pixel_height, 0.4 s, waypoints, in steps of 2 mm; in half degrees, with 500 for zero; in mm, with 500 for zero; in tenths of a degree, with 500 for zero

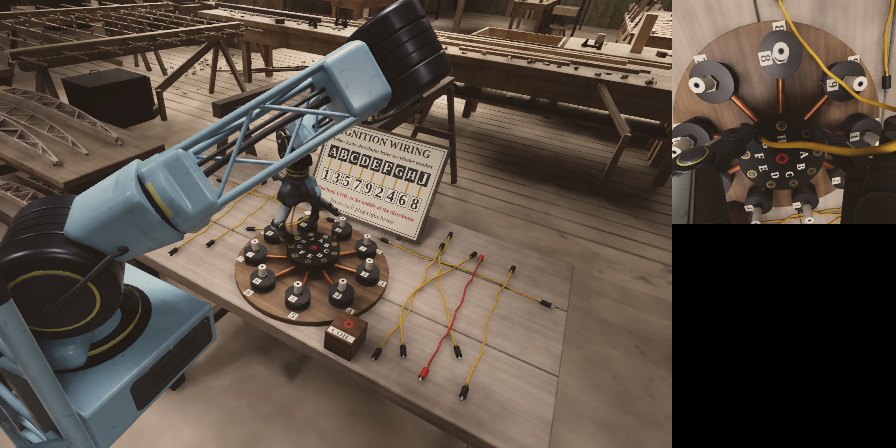R -67 652 923, 1 100 6, 69 -5 72, 75, tips 0 -52 176, 30 125 157, 0 47 178, -30 125 157. Base. Camera 1621, 3 56 83, 100 -6 0

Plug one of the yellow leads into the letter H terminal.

R301218504499500500494t500504500i500500500m500500500r500499501 B500500501
